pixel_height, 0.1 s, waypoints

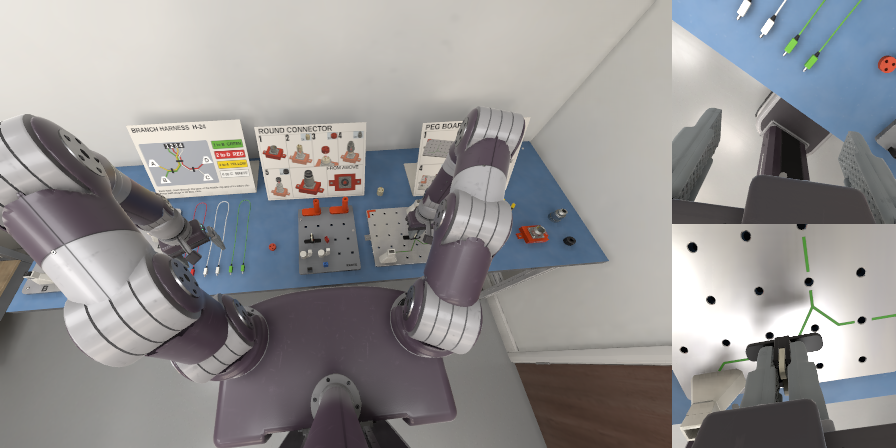R 284 791 402, -1 100 0, 100 1 9, 12. L -376 645 264, 0 100 0, 85 0 53, 94. Base. Camera 871, 0 87 49, 100 0 0

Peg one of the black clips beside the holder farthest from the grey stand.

R429233076500500498488 L202252226 B500501500
